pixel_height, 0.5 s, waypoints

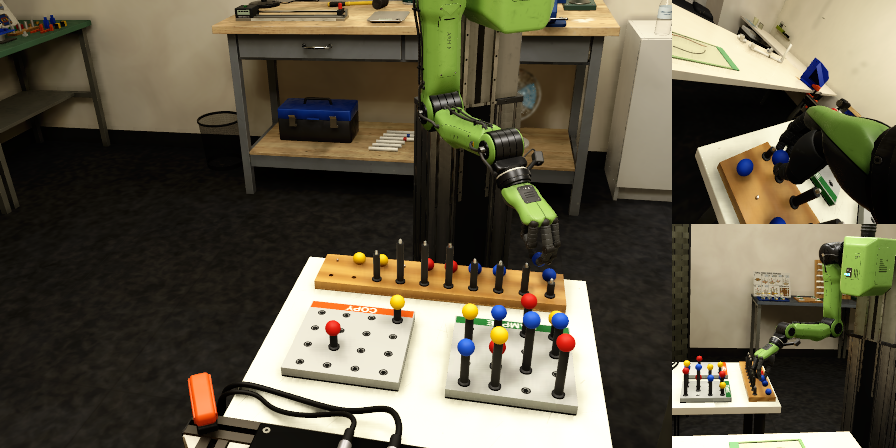R 358 651 1072, 5 99 -15, 31 -16 -94, 18, tips 14 31 124, 24 64 125, 5 64 125, -10 41 58. Camera 742, -2 47 88, 100 5 0

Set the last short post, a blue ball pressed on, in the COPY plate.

R551263091500498500485t503521493i498486496m500491496r500501498
